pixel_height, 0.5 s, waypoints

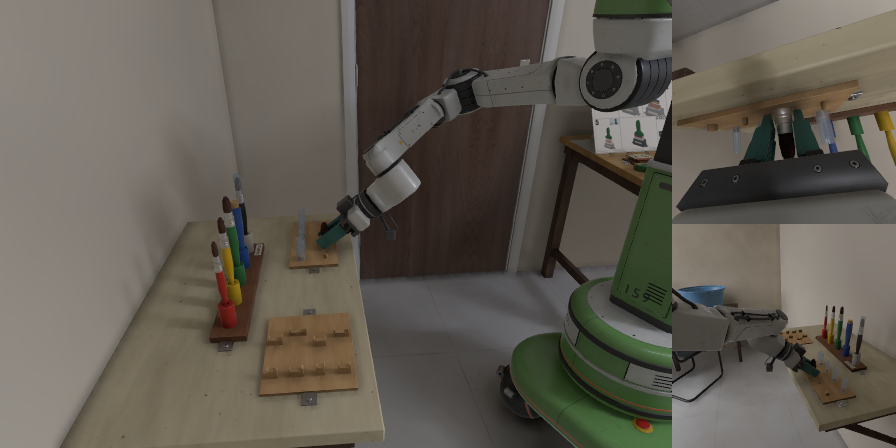R -48 498 901, -77 63 5, -6 0 -100, 28. Camera 526, -2 46 89, 100 4 0

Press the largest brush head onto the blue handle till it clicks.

R322231048500500500472
